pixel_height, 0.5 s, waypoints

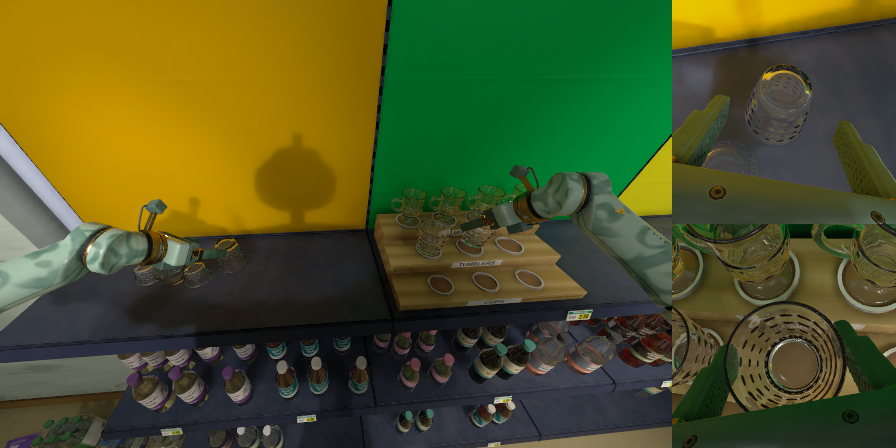R 381 359 480, -23 77 60, 93 0 36, 79. L -331 394 424, 31 64 70, 91 0 -40, 86. Base. Camera 499, 0 60 80, 100 0 0

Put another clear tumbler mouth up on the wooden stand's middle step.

R475226128500500501490 L218248078500500500500 B500500500
